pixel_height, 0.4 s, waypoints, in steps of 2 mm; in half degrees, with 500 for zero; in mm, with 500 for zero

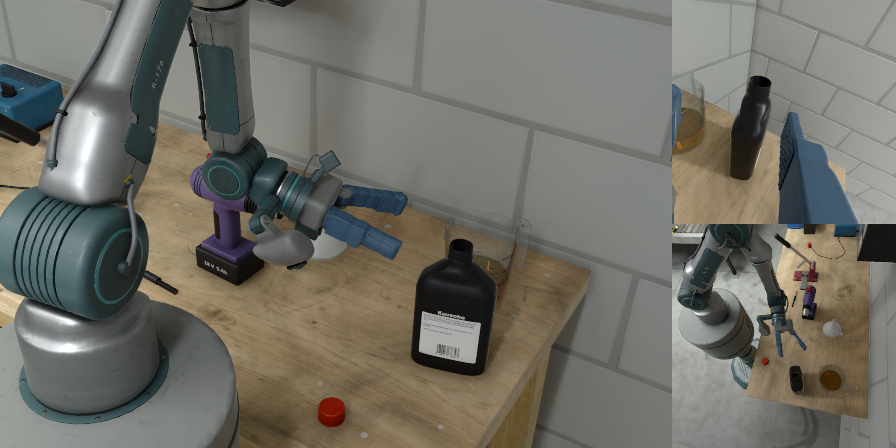R 87 735 1016, 90 34 -29, -31 0 -95, 90. Camera 1846, 1 57 82, 100 -1 0

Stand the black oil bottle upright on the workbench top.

done
